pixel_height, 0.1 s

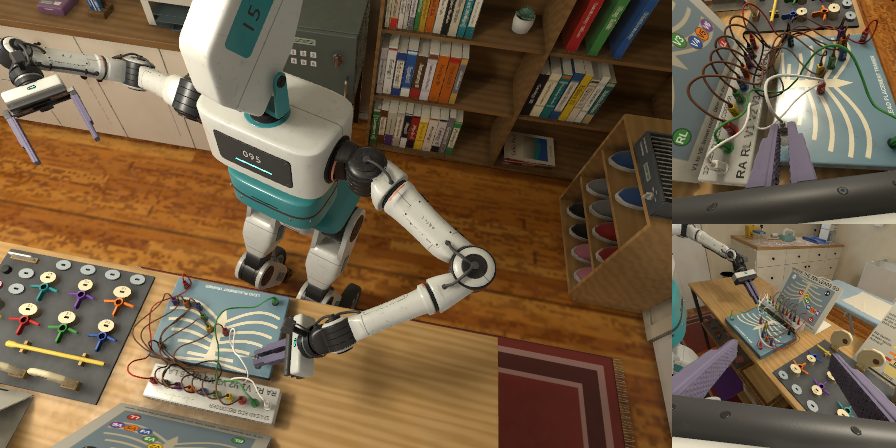R -630 793 711, 50 44 -75, -83 0 -56, 128. L -159 1053 285, -71 70 1, 1 0 100, 11. Base. Camera 1145, 2 84 53, 100 -2 0

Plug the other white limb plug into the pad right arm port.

R065146353 L260358086501500501489 B500500500
